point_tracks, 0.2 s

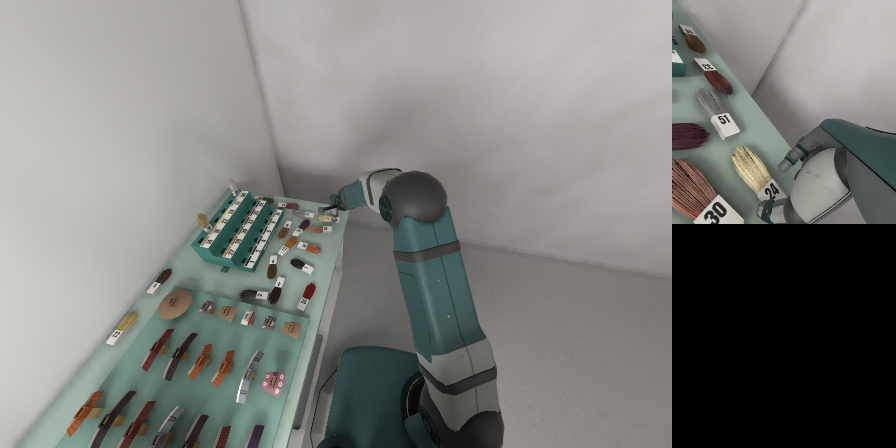R -12 -35 923, -11 65 75, -14 -76 63, 24, tips 15 20 125, 15 74 125, 6 43 74. Base. Head 13 50. Camera 715, 0 -64 -77
0: (335.4, 192.7, 0.833)
1: (332.8, 218.5, 0.909)
2: (331.4, 210.7, 0.937)
3: (0.015, 0.020, 0.125)
4: (0.015, 0.074, 0.125)
5: (0.006, 0.043, 0.074)
base: (0.000, 0.000, 0.000)
head: (0.233, 0.873)

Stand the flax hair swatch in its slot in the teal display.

0: (335.1, 194.9, 0.841)
1: (332.5, 220.2, 0.918)
2: (331.2, 212.5, 0.945)
3: (0.016, 0.020, 0.125)
